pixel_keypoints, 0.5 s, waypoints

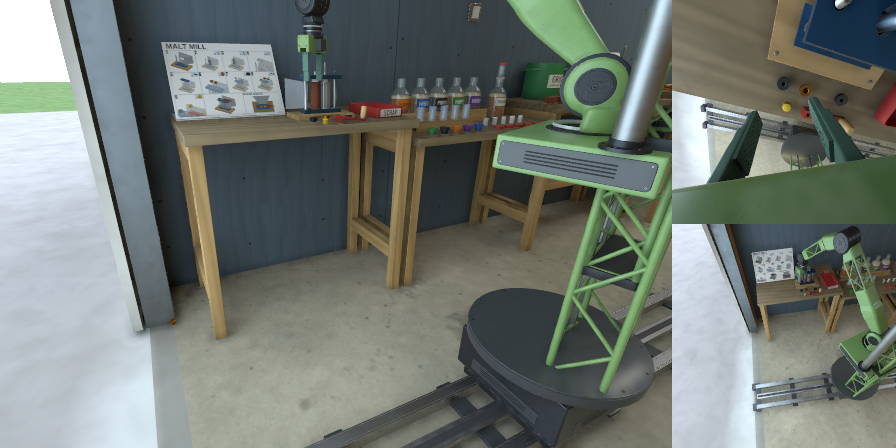R -81 -512 1351, -1 92 40, 55 -33 77, 61. Base. Camera 1018, 1 -92 -40

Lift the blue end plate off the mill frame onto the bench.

R478194507476250500480250515 B500500500
